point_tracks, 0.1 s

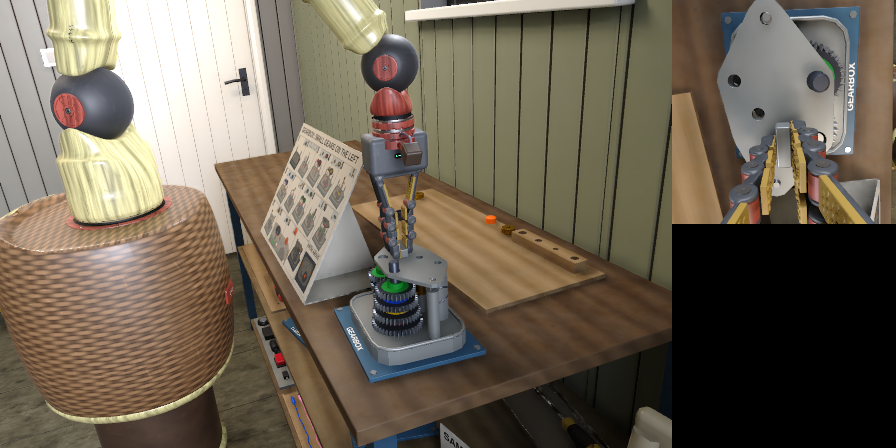R 103 29 853, 10 92 37, -96 18 -20, 12. Base. Camera 494, -10 -93 -36
0: (394.6, 169.6, 0.809)
1: (407.9, 238.8, 0.856)
2: (389.2, 242.5, 0.850)
base: (0.000, 0.000, 0.000)

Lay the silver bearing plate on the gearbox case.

0: (394.8, 173.1, 0.811)
1: (404.8, 242.7, 0.857)
2: (392.9, 245.0, 0.853)
